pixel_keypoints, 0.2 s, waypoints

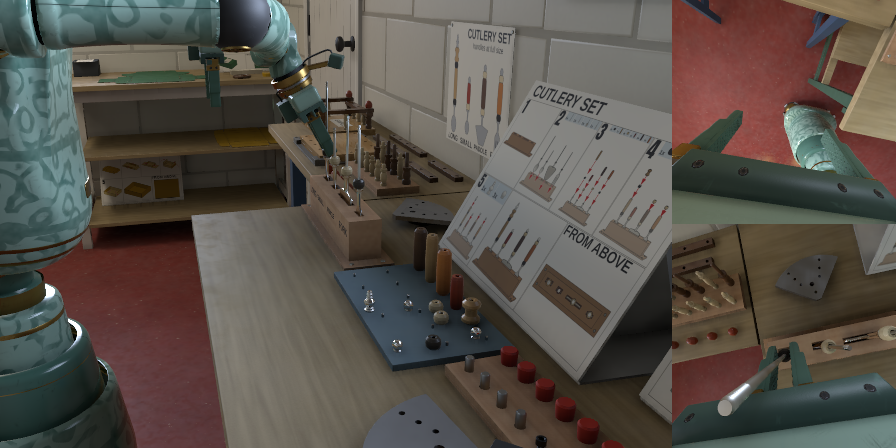R -15 -141 1232, 45 81 39, 24 31 -92, 17. L -258 -268 1421, 1 94 33, 24 32 -92, 110. Base. Camera 402, -1 -94 -33

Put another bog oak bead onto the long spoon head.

R460298500488380505494388496 L373221500 B500500500
